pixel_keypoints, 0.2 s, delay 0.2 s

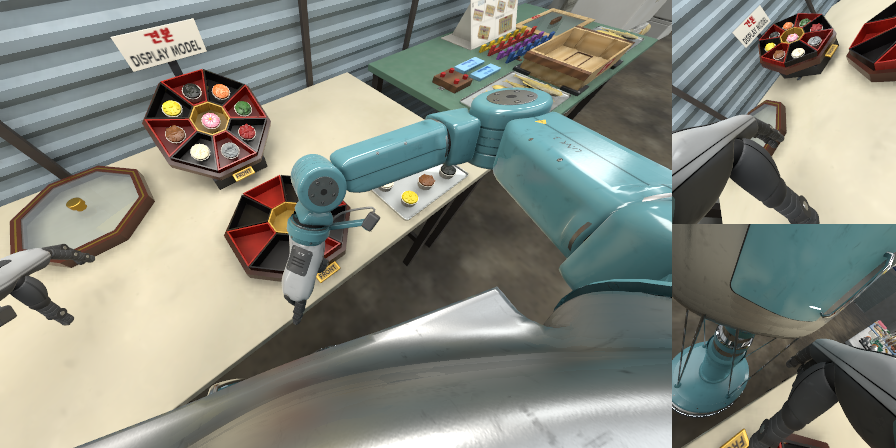R -47 127 447, 4 49 87, -42 80 -43, 71, tips 15 -12 123, 16 105 124, 6 44 74. L -482 116 432, 0 54 84, 27 81 -52, 96, tips 15 12 123, 21 -105 124, 4 -105 125. Base. Head -19 57. Camera 529, 0 -54 -84

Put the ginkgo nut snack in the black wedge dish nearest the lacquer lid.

R472556523491561511471615525t500511501i499493501m500500500 L162552500t500500500i500500500m500500500 B500500500 E501500
